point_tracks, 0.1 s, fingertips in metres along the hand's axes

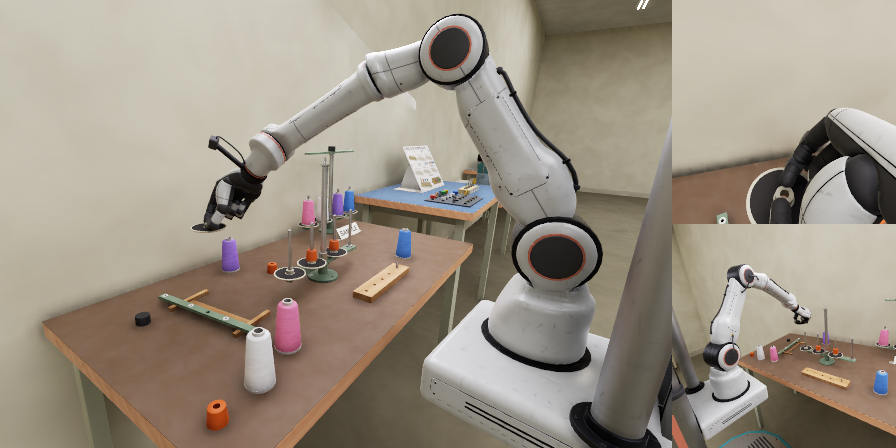R -337 7 888, -48 87 5, -39 -26 88, 6, tips 25 46 155, 26 83 157, 9 64 90, -14 60 80, -31 59 72. Base. Camera 458, 3 -96 -27
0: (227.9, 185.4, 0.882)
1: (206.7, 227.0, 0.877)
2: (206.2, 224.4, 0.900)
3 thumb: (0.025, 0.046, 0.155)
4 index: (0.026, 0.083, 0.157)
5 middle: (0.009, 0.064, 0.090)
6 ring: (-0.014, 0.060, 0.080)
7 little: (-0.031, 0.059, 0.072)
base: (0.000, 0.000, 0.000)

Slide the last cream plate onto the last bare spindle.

0: (239.8, 174.3, 0.922)
1: (219.7, 213.9, 0.918)
2: (218.9, 212.2, 0.936)
3 thumb: (0.025, 0.056, 0.151)
4 index: (0.027, 0.074, 0.153)
6 ring: (-0.015, 0.061, 0.079)
7 little: (-0.030, 0.059, 0.072)
